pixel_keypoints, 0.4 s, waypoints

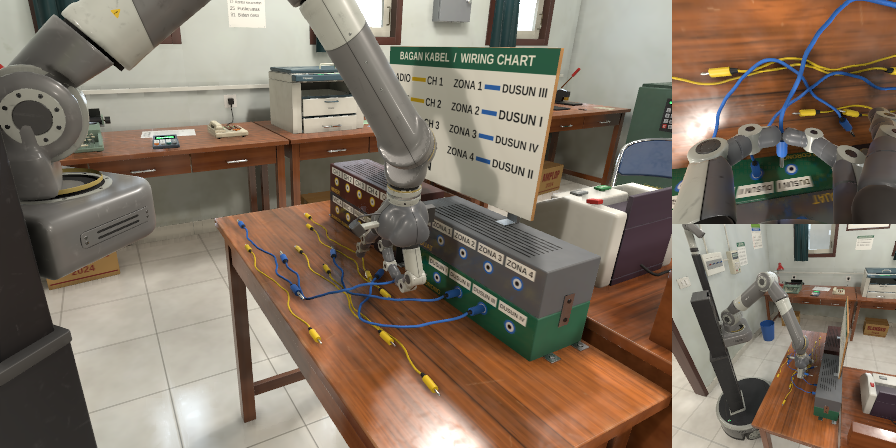R 120 109 880, 1 87 49, -35 -45 82, 1, tips 0 -16 158, 30 113 166, 0 9 159, -30 118 163. Base. Camera 494, 0 -93 -37

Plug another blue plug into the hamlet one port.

R573516535569595537565589530t500503498i500500500m500496498r500500500 B500500500
